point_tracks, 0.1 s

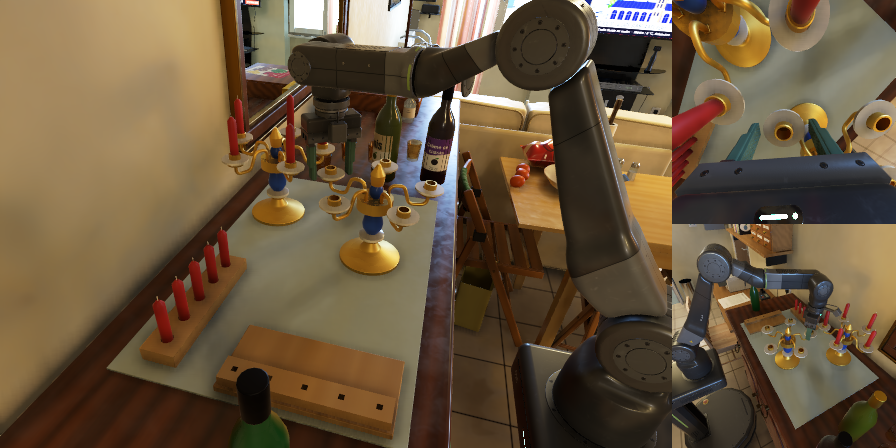R -10 -111 877, -1 85 53, 93 -18 31, 69. Base. Camera 563, 4 -84 -54
0: (330.3, 112.9, 0.813)
1: (309.7, 172.8, 0.863)
2: (349.7, 166.7, 0.891)
base: (0.000, 0.000, 0.000)

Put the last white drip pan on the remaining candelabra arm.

0: (330.2, 112.1, 0.812)
1: (309.7, 172.1, 0.862)
2: (349.7, 166.0, 0.890)
